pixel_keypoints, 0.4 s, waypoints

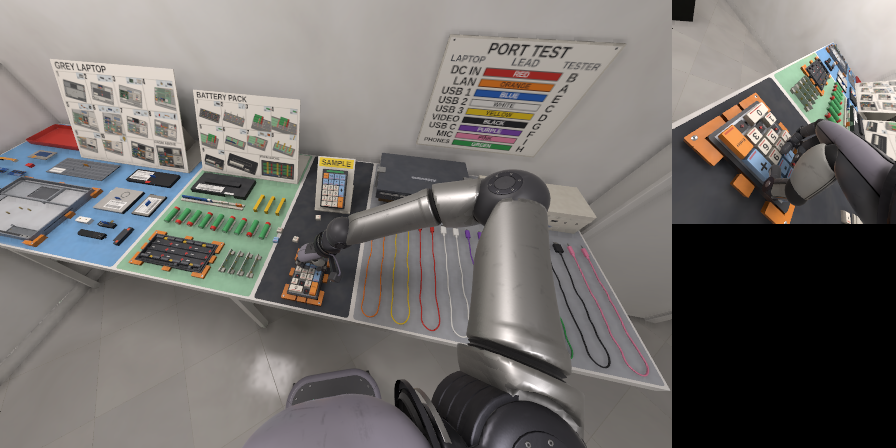R -66 129 642, 10 63 77, -97 -11 21, 11, tips 15 21 92, 15 53 92, 5 37 55, -8 35 51. Base. Head -8 52. Camera 618, 0 -61 -79

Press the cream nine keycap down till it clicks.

R469529502486566497473562502t500498499i499505499m500499507r500499505 B500500500
